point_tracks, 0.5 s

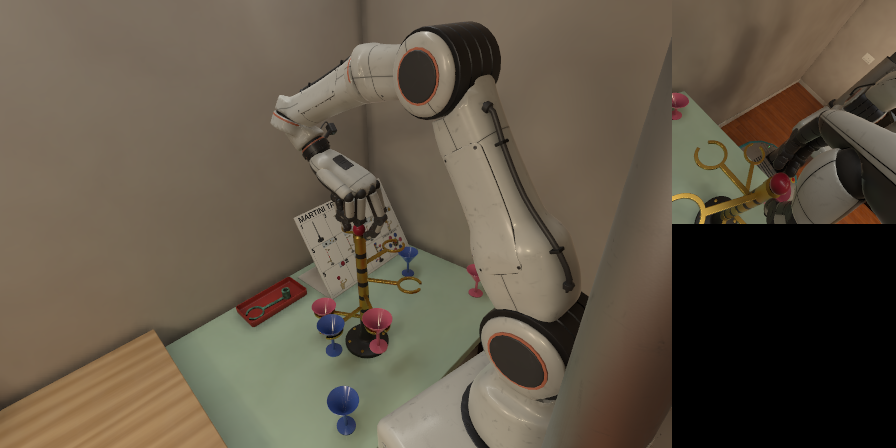R 53 7 840, 10 87 48, 82 20 -54, 42, tips 21 34 176, 34 98 178, 9 98 178, -14 58 91, -30 56 82. Base. Camera 790, -9 -87 -48
0: (353.9, 178.8, 0.783)
1: (346.6, 223.4, 0.857)
2: (368.9, 228.9, 0.823)
3: (0.021, 0.034, 0.176)
4: (0.034, 0.098, 0.178)
5: (0.009, 0.098, 0.178)
6: (-0.014, 0.058, 0.091)
7: (-0.030, 0.056, 0.082)
base: (0.000, 0.000, 0.000)

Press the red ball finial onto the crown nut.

0: (342.0, 164.5, 0.776)
1: (334.5, 212.2, 0.844)
2: (359.1, 214.3, 0.822)
3: (0.022, 0.035, 0.176)
4: (0.034, 0.099, 0.178)
5: (0.008, 0.098, 0.178)
6: (-0.014, 0.057, 0.094)
7: (-0.030, 0.056, 0.084)
